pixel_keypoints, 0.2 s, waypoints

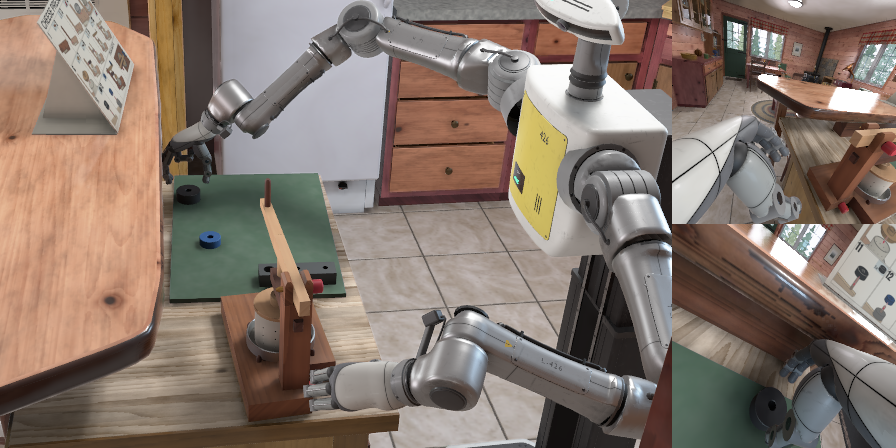R -358 -111 2260, -5 85 52, -100 -5 -1, 70, tips 12 8 134, 26 94 135, 7 94 135, -11 43 71. L 11 241 1427, -20 23 95, 98 -6 21, 58, tips 13 -14 134, 25 -88 135, 7 -88 135, -12 -89 131. Base. Camera 1163, 5 -85 -52

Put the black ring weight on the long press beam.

R351372504372441504333438504t499500500i500500500m500500500r500501500 L523725500532731500479738500t500500500i500500500m500500500r500500500 B500500500
